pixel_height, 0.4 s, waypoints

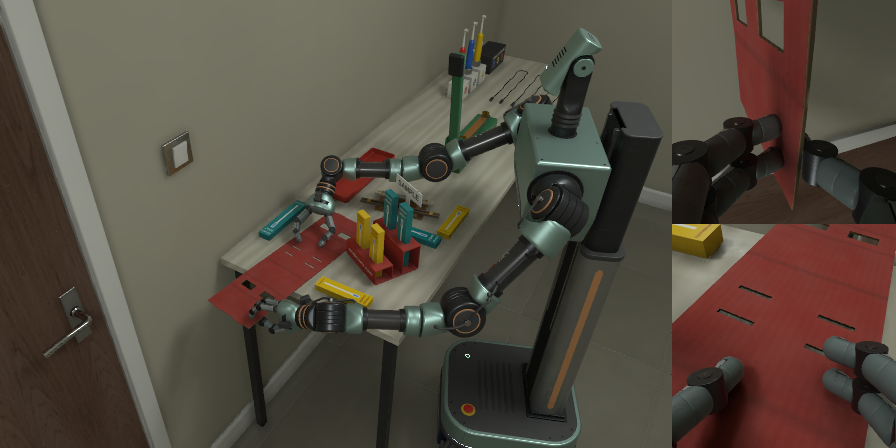R -79 1109 1358, -27 57 -78, -96 -13 25, 51, tips 0 -35 145, 12 33 146, -12 33 146. L -209 1128 1068, -83 39 40, 31 92 -26, 0, tips 0 9 145, 12 -9 146, -12 -6 146. Base. Camera 1130, 0 61 79, 100 0 0

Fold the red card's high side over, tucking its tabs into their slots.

R310242007502500499499t500501500i500500500m500500500 L256312009495501505500t500477486i500519491m500515492 B500500500
